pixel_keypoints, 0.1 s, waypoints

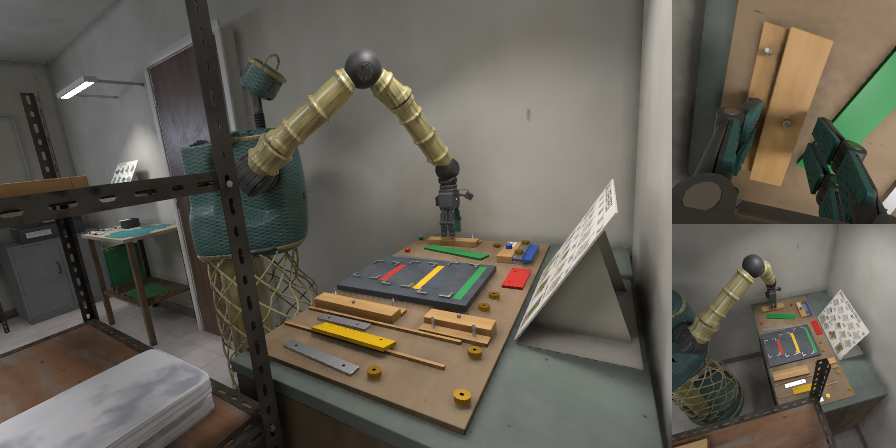R 444 20 1338, 12 97 19, -60 23 -77, 55. Camera 404, -12 -97 -19

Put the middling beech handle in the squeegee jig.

R611466502616509499611516506
